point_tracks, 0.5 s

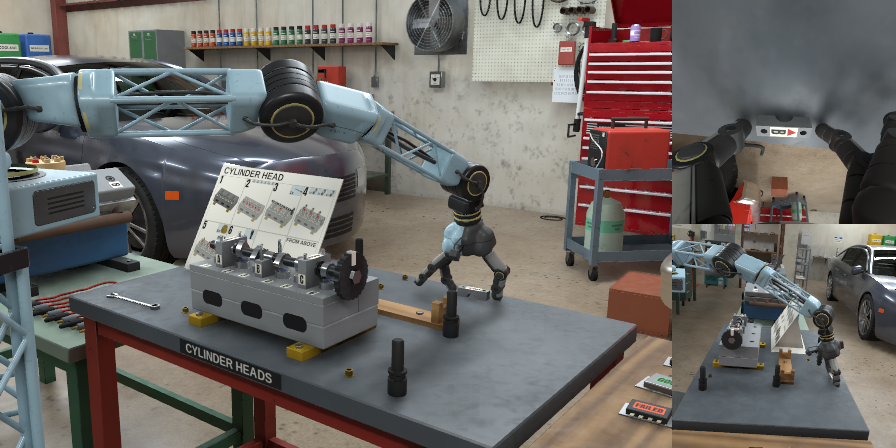R 320 148 1674, 15 89 43, -83 -12 54, 88, tips 0 -57 176, 30 125 157, 0 54 178, -30 125 157. Camera 524, 0 -98 -21
0: (468.7, 241.4, 1.622)
1: (494.6, 290.4, 1.645)
2: (451.2, 282.8, 1.703)
3: (0.000, -0.057, 0.176)
4: (0.030, 0.125, 0.157)
5: (0.000, 0.054, 0.178)
6: (-0.030, 0.125, 0.157)

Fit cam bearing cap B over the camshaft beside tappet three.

0: (468.6, 241.2, 1.622)
1: (492.5, 289.9, 1.647)
2: (453.2, 283.0, 1.700)
3: (0.000, -0.052, 0.176)
5: (0.000, 0.049, 0.178)
